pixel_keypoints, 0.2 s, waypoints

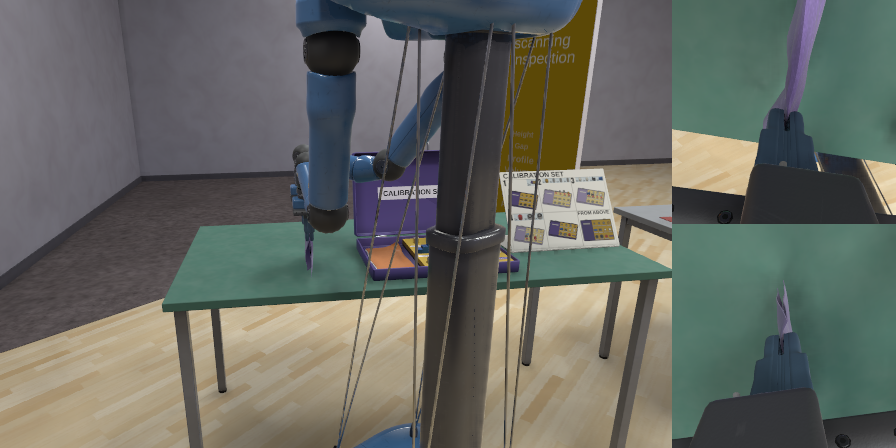R -106 -14 1643, 1 96 29, 99 -4 12, 2. L -82 38 1468, 1 96 29, 99 -5 13, 2. Base. Camera 594, -1 -96 -29

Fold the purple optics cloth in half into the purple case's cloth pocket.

R467442500464493499473492500 L471460500477516500467517499 B499496502
